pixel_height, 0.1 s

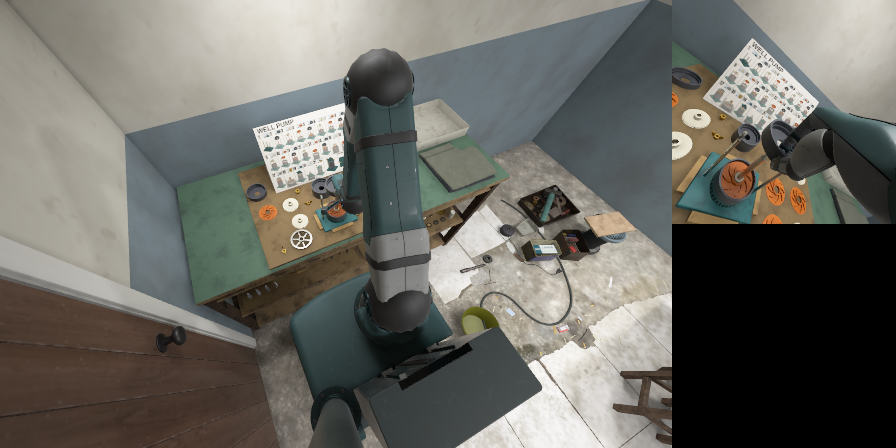R 7 745 564, -5 97 24, -18 -25 95, 1, tips 14 37 124, 17 53 125, 4 54 125. Base. Head -24 60. Camera 983, 0 86 50, 100 0 0

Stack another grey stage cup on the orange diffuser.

R337195222501499500499t500520493i503483493m500495497 B500500500
